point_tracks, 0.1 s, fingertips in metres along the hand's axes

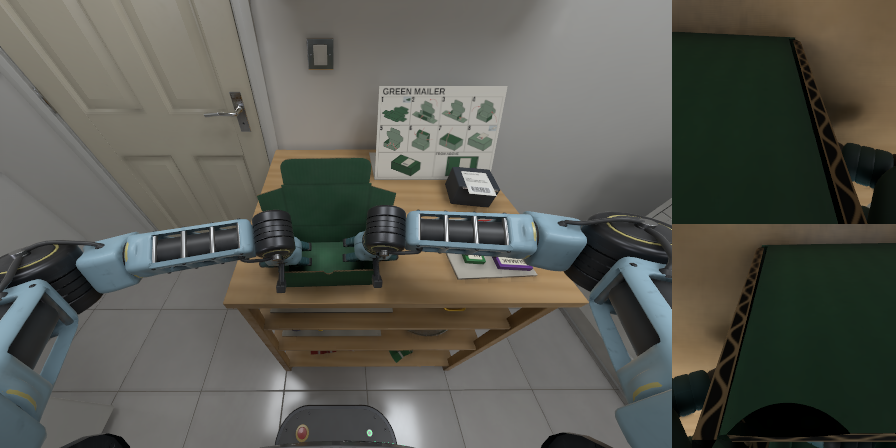R 81 76 595, -1 30 95, -100 2 -2, 17, tips 19 -17 107, 19 16 106, -19 12 105, -19 -15 106. L -127 90 595, -10 33 94, -99 2 -11, 4, tips 19 9 108, 19 -12 106, -19 -13 108, -19 8 107. Base. Head 0 47. Camera 502, 0 -68 -73
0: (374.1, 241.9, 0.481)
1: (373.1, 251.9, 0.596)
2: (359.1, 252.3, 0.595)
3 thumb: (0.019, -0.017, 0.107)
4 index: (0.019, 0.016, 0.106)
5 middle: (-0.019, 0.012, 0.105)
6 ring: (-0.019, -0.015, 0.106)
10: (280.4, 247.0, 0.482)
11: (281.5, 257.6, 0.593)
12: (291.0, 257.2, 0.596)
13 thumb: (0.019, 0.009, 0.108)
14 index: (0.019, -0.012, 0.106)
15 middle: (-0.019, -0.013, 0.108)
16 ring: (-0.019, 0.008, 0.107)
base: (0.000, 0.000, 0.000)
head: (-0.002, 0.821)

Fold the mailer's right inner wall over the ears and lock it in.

0: (377.3, 242.3, 0.485)
1: (372.8, 252.6, 0.600)
2: (358.5, 252.8, 0.597)
3 thumb: (0.019, -0.019, 0.107)
4 index: (0.019, 0.016, 0.107)
5 middle: (-0.019, 0.011, 0.104)
6 ring: (-0.019, -0.016, 0.107)
10: (280.7, 248.8, 0.485)
11: (282.4, 258.2, 0.597)
12: (290.1, 257.9, 0.600)
13 thumb: (0.019, 0.003, 0.104)
14 index: (0.019, -0.008, 0.104)
15 middle: (-0.019, -0.004, 0.102)
16 ring: (-0.019, -0.001, 0.098)
head: (0.001, 0.820)
